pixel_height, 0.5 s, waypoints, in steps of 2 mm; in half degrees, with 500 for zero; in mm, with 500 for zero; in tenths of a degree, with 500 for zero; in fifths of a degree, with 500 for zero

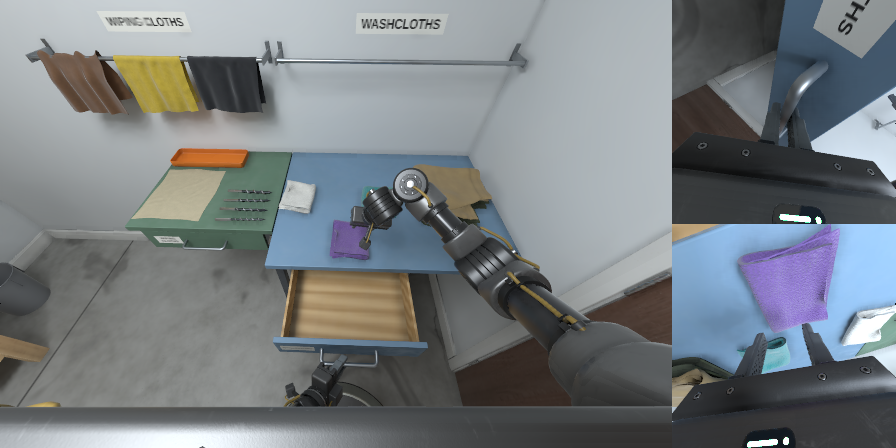R 88 604 494, -11 89 44, -99 -14 4, 50. L 20 790 139, 51 49 70, 1 -82 57, 12. Base. Head 0 50. Camera 1504, 0 77 64, 100 0 0

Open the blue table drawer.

R362225450 L342365357499500499488 B500500500 E501500
